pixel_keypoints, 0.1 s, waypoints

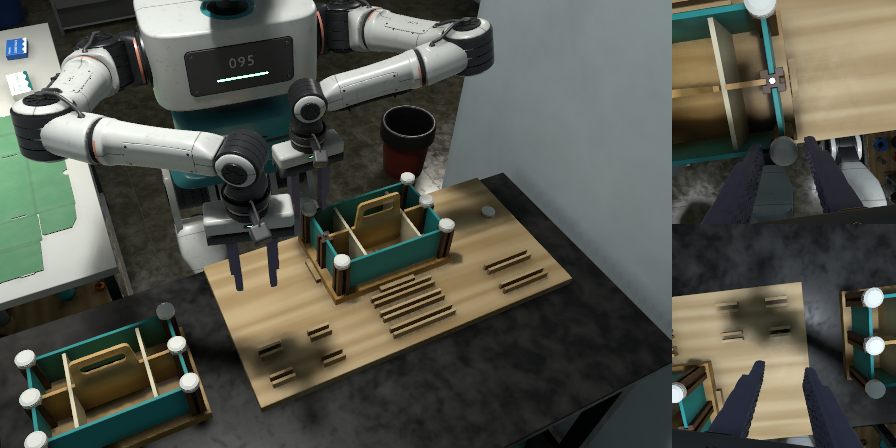R -132 91 974, -3 69 72, -98 11 -15, 44. L -56 -36 1213, -2 69 72, -90 30 -31, 48. Base. Camera 986, 2 -69 -72

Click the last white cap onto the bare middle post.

R414505500439577500400584500 L474400493459475494489461494 B500500500
